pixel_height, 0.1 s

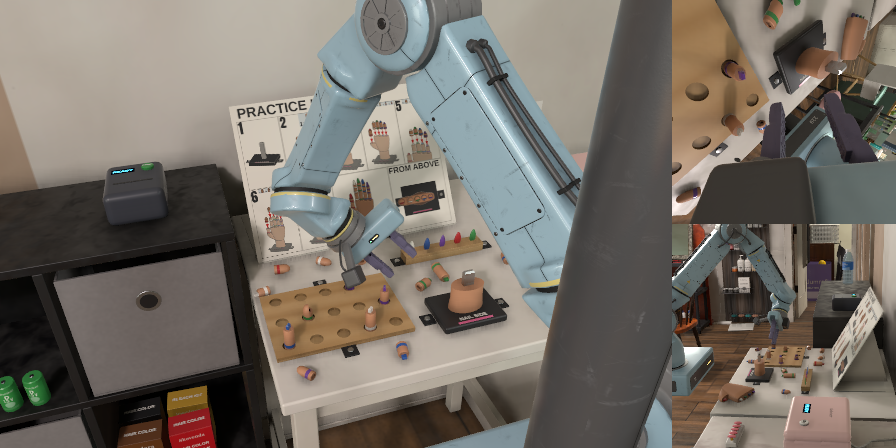R 68 512 720, 67 74 7, 73 -67 14, 37. Base. Camera 608, -2 51 86, 100 3 0

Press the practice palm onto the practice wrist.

R408263097519532511502 B500500500
